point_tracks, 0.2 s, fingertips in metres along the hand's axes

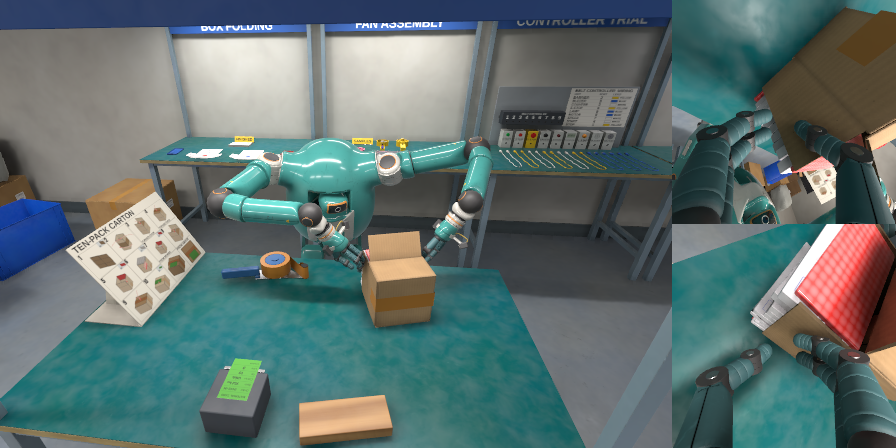R 61 134 1130, 58 69 44, 65 -8 -75, 24, tips 0 -22 146, 12 18 146, -12 21 146. L 288 112 1163, -55 77 32, -49 1 -87, 24, tips 0 20 144, 12 -21 147, -12 -21 147. Base. Camera 765, -1 -89 -46
0: (332.1, 239.9, 1.078)
1: (349.3, 264.6, 1.147)
2: (358.9, 264.8, 1.113)
3 thumb: (0.000, -0.022, 0.146)
4 index: (0.012, 0.018, 0.146)
5 middle: (-0.012, 0.021, 0.146)
10: (445.7, 229.1, 1.125)
11: (420.2, 257.5, 1.144)
12: (423.8, 256.2, 1.182)
13 thumb: (0.000, 0.020, 0.144)
14 index: (0.012, -0.021, 0.147)
15 middle: (-0.012, -0.021, 0.147)
base: (0.000, 0.000, 0.000)

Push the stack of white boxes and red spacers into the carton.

0: (326.8, 239.6, 1.080)
1: (342.9, 264.4, 1.153)
2: (354.5, 264.5, 1.113)
3 thumb: (0.000, -0.024, 0.146)
4 index: (0.012, 0.036, 0.149)
5 middle: (-0.012, 0.023, 0.146)
10: (450.4, 227.8, 1.125)
11: (423.0, 256.6, 1.127)
12: (430.1, 254.4, 1.201)
13 thumb: (0.000, 0.051, 0.145)
14 index: (0.012, -0.036, 0.147)
15 middle: (-0.012, -0.036, 0.147)
